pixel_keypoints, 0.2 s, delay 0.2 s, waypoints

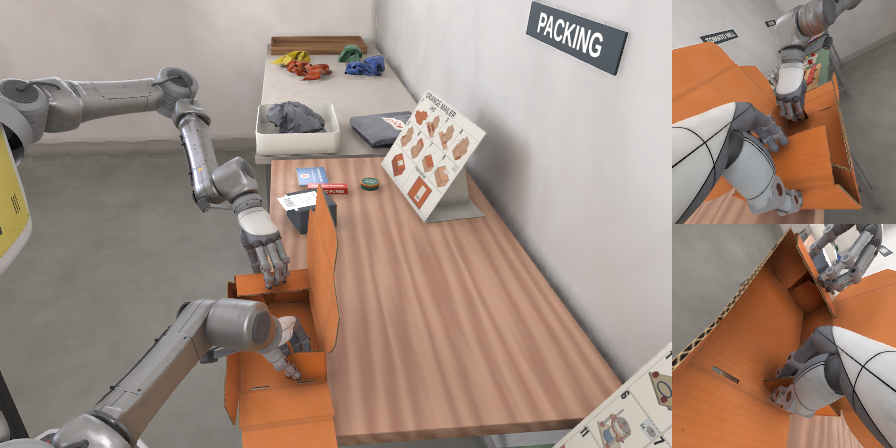R -74 274 978, 39 82 42, 5 -48 88, 0, tips 17 42 134, 24 55 135, 6 55 133, -11 55 130. L -156 114 1121, 12 96 26, -54 -16 83, 63, tips 12 -12 134, 24 -92 135, 6 -90 133, -12 -91 131. Base. Camera 756, 1 -86 -51

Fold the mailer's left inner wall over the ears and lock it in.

R432661510457738507458724512t506542475i494476486m499491496r500498499 L427504500427575497435590508t501479497i500512499m501505501r500504500 B500500500
